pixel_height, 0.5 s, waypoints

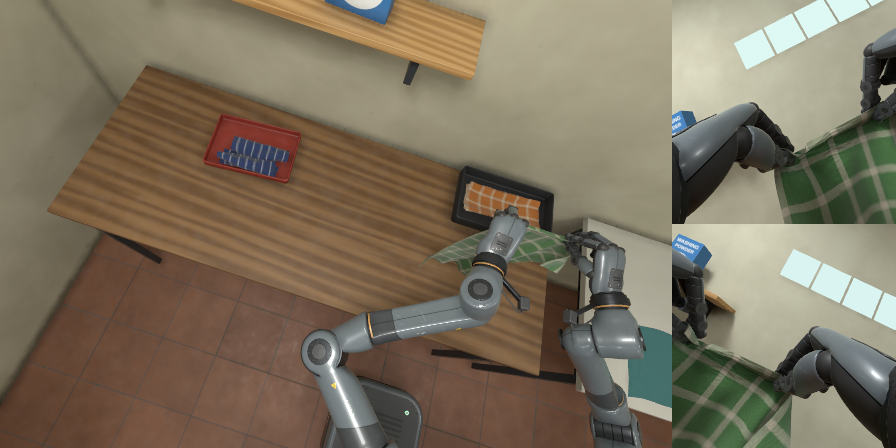R 623 669 221, -5 64 77, 18 -75 64, 0, tips 16 36 125, 24 49 124, 6 48 125, -14 42 56. L 474 669 261, 46 64 61, -18 74 -64, 0, tips 17 -39 125, 24 -52 125, 6 -51 125, -14 -42 56. Base. Camera 1146, 11 94 33, 99 -11 0

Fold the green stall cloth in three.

R576240477499502499500t502512497i500496499m500497499r500499503 L507220477500500500500t502485495i499509497m500505498r500501500 B500500500
